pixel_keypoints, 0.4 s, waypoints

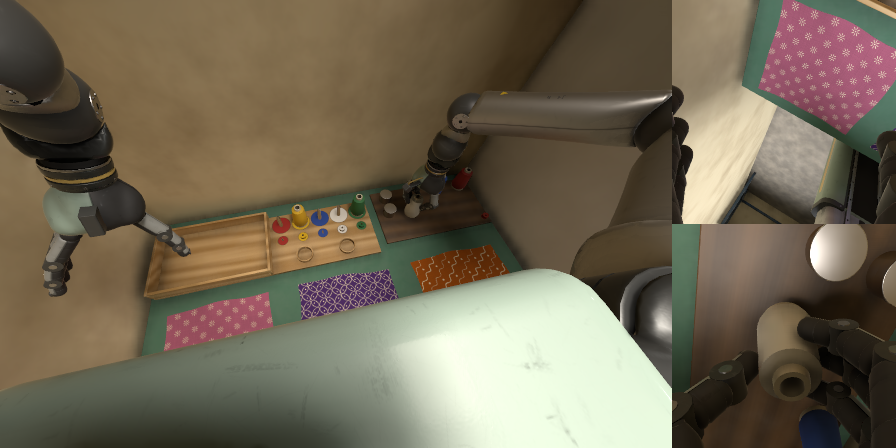R 268 -75 736, -1 50 87, -53 -74 42, 37, tips 0 -25 144, 23 18 145, 0 30 147, -23 17 144. L -336 59 361, -22 77 60, 82 -18 54, 126, tips 0 76 145, 23 -74 147, 0 -74 147, -23 -74 147. Base. Head -12 60. Camera 1490, 0 -50 -87

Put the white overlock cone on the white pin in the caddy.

R601397390590450409580436403t500513496i500498499m500483496r500498499 L261460500
